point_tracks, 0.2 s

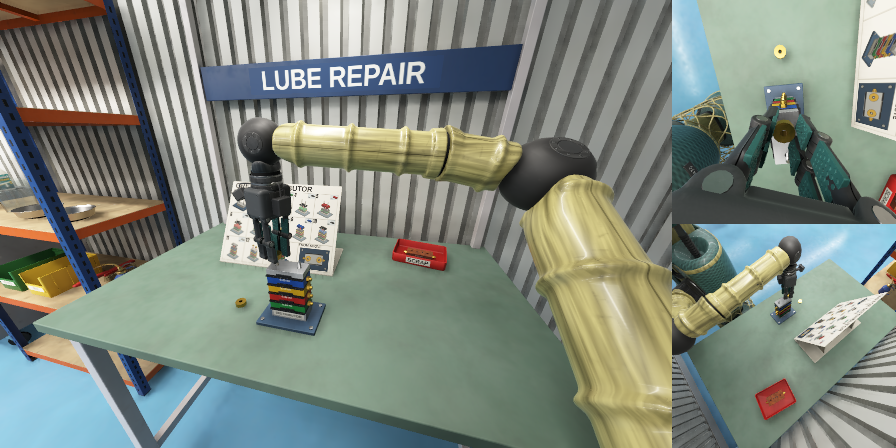R -140 59 512, 0 93 37, 58 -30 76, 25. Base. Camera 435, 0 -93 -38
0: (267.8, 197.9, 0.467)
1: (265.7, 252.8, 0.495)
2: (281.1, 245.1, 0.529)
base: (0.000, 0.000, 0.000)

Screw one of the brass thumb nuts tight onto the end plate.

0: (268.2, 199.6, 0.469)
1: (268.3, 253.5, 0.500)
2: (279.4, 247.1, 0.528)
